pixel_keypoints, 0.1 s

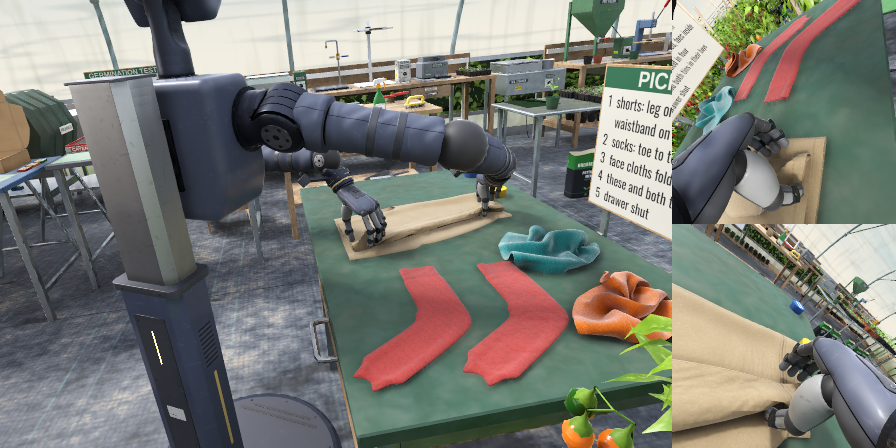R 417 -54 1258, 13 79 60, 14 -61 78, 51, tips 15 14 124, 21 80 125, 4 80 125, -13 80 121, -28 81 109. L 64 39 1113, 12 93 34, -71 -16 69, 51, tips 15 -14 124, 21 -79 125, 4 -79 125, -13 -80 122, -28 -82 110. Base. Camera 1317, -9 -92 -38

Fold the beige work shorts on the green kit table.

R648416497646480500644462495t500500500i500500500m501501500r500500500l500500500 L519455497515519495534526500t500500500i500500500m500500500r500500500l500501500 B500500500
